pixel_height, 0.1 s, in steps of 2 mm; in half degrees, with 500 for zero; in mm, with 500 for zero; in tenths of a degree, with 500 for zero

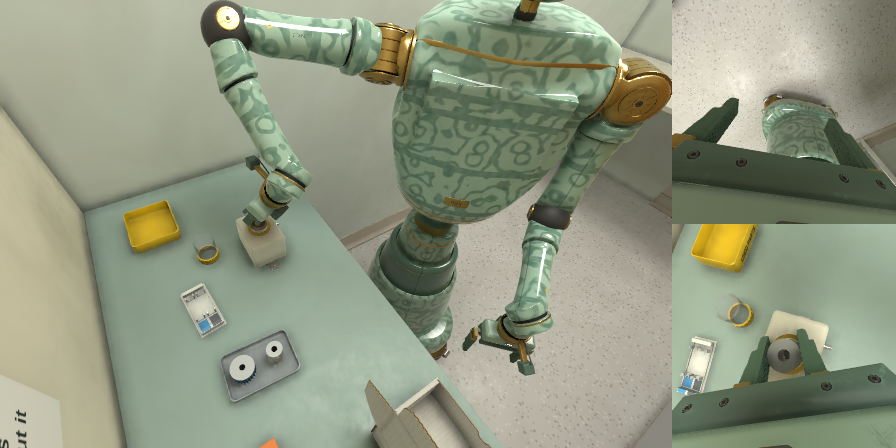R -175 609 560, -50 82 27, 47 0 88, 33. L 444 837 316, 0 100 0, -97 0 24, 110. Base. Camera 1554, 4 75 66, 100 -5 0

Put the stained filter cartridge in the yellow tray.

R250208483500493500496 L489350359 B500500500
